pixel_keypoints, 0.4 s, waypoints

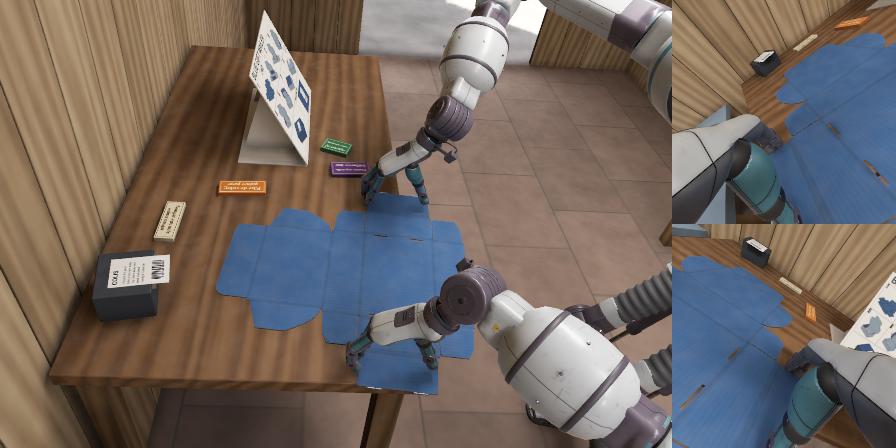R 153 -65 1376, 4 74 67, -100 -3 9, 119, tips 21 -14 152, 30 130 153, 6 129 155. L 109 257 1019, 3 75 66, 99 4 -9, 119, tips 22 14 152, 30 -130 153, 6 -129 155. Base. Camera 1673, 7 -74 -67

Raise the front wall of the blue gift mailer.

R559400497586458497531458498t500500500i500500500m500499501 L558636493593699494520694495t500500500i500500500m500503501 B500499500
